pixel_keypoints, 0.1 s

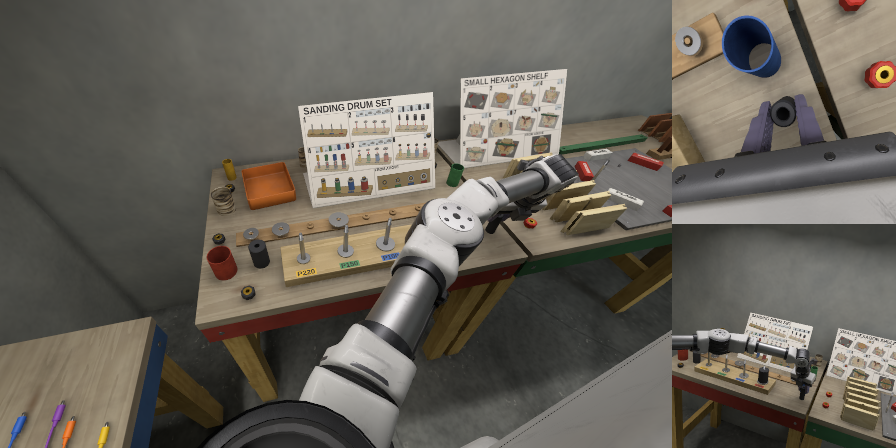R 450 -20 818, -1 37 93, 100 -3 2, 26. Base. Head -24 46. Camera 628, 0 -70 -71

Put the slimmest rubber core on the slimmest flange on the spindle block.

R685458498653487498666487498
